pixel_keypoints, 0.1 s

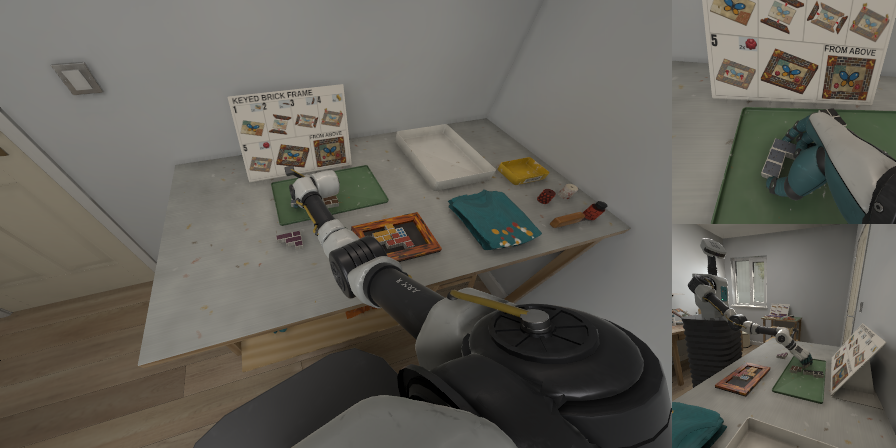R -137 -94 913, -51 53 68, 6 -76 64, 35, tips 15 12 124, 16 80 125, 6 44 69, -10 40 62, -21 40 56. Base. Camera 663, 1 -64 -77

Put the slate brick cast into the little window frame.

R476427500460466505462454495t502528495i503473494m500500497r500500497l500500498 B500500500
